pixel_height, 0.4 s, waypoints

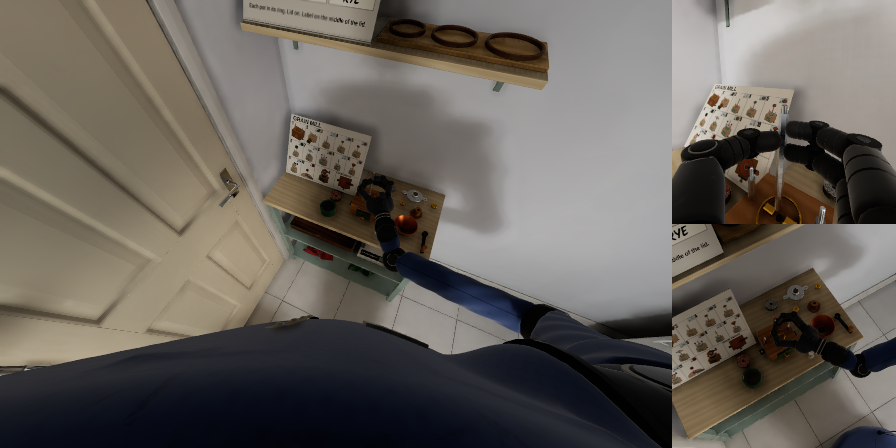R 154 716 653, -11 -1 99, 99 1 11, 3, tips 0 -15 158, 15 10 160, -15 10 160. Base. Camera 930, 0 86 52, 100 0 0

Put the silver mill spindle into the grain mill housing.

R372179212499499500497t500505498i500497498m500496498 B500500500
